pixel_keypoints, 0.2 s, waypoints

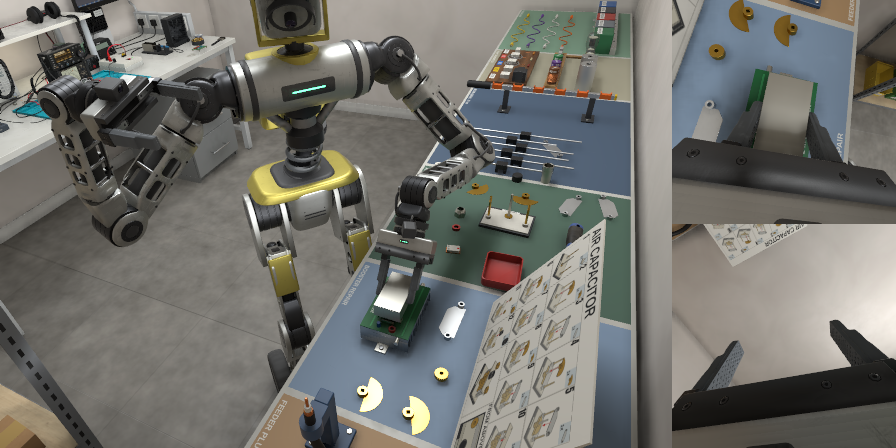R -243 -161 710, 94 20 -28, 33 -74 59, 110. L 120 140 955, -21 98 4, -90 -21 39, 54. Base. Camera 772, -7 -79 -60

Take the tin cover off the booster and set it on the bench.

R274323500 L572504490544586488574597492 B500500500
